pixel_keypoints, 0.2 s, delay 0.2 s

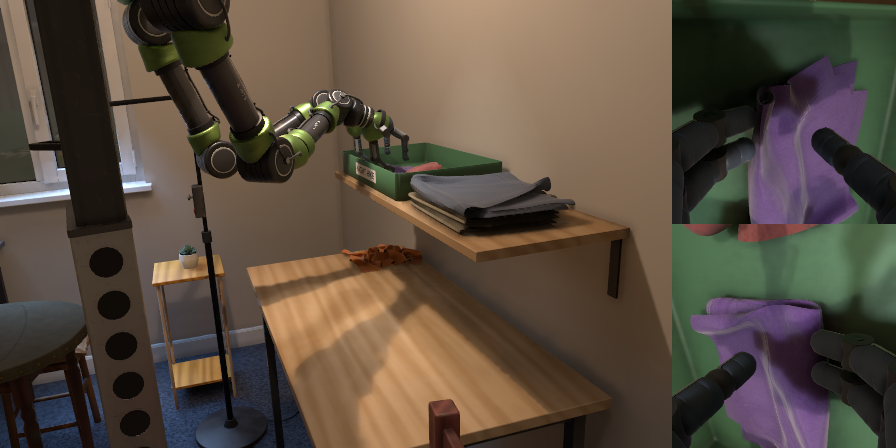R 172 -177 1577, 52 78 35, -81 58 -9, 35, tips 0 -27 146, 12 26 147, -12 25 147. L 132 -212 1715, 52 78 35, 84 -55 -3, 35, tips 0 27 146, 12 -26 147, -12 -26 147. Base. Camera 670, -6 -96 -27

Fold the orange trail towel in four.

R534334492563380492546398492t500500500i500500500m500500500 L518330492546372493528389493t500500500i500500500m500499500 B500500500
